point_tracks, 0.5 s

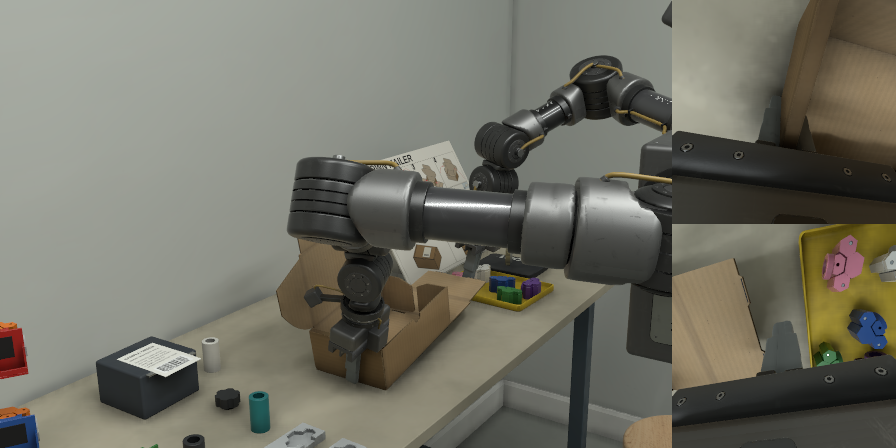R 274 107 1612, -17 90 40, 59 -23 77, 0. L 33 250 1312, -6 84 53, 57 -41 71, 9. Base. Camera 607, -3 -96 -27
0: (481.7, 222.7, 1.564)
1: (465.3, 276.3, 1.604)
2: (469.7, 273.5, 1.620)
10: (360.2, 315.7, 1.248)
11: (359.4, 366.6, 1.322)
12: (349.9, 376.0, 1.302)
base: (0.000, 0.000, 0.000)

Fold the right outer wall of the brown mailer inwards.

0: (478.5, 222.9, 1.553)
1: (461.9, 276.9, 1.593)
2: (466.6, 274.1, 1.609)
10: (360.3, 316.7, 1.248)
11: (359.1, 368.3, 1.321)
12: (351.0, 376.2, 1.303)
